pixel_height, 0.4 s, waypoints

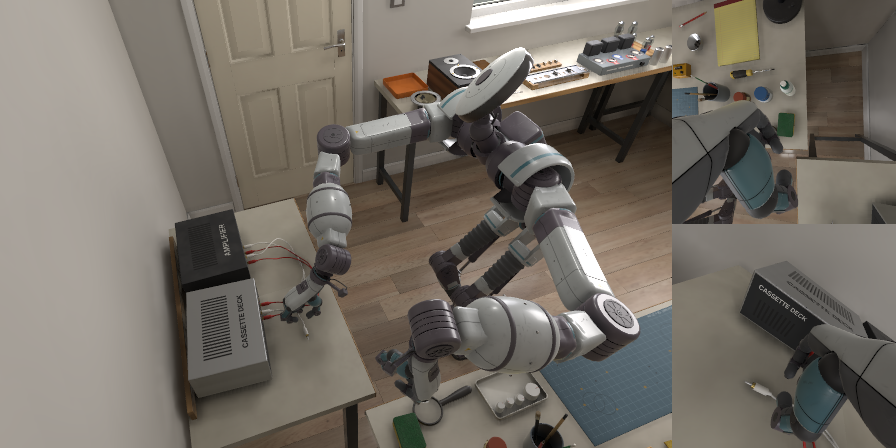R -154 1233 824, -2 100 -1, -96 -2 -29, 12, tips 24 35 133, 26 81 136, 9 54 93. L 87 945 482, -52 72 47, -57 -70 43, 16, tips 24 -33 133, 25 -84 135, 8 -54 93. Base. Camera 1277, -3 70 71, 100 4 0

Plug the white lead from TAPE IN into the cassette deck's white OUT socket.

R303330000500503501500t500500500i500500499m500500499 L390373332500500500501t500500500i500499500m500500500
